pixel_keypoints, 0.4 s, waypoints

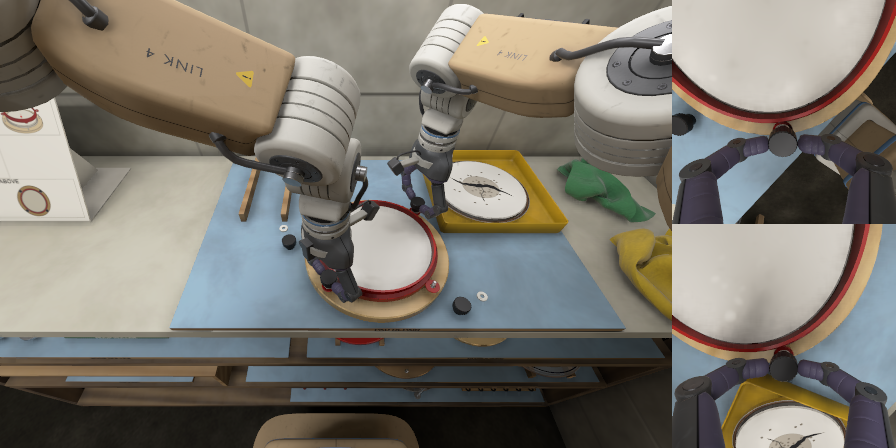R 165 -38 587, 0 65 76, -40 -70 60, 26, tips 0 -22 130, 0 20 131. L -12 95 473, 0 66 76, 63 59 -51, 26, tips 0 21 129, 0 -21 131. Base. Head 0 49. Camera 484, 0 -66 -75

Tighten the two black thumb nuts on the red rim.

R596385468589474470573450475t500498500i500504499 L485497463498586467477555473t500504500i500497499 B500500500 E501500
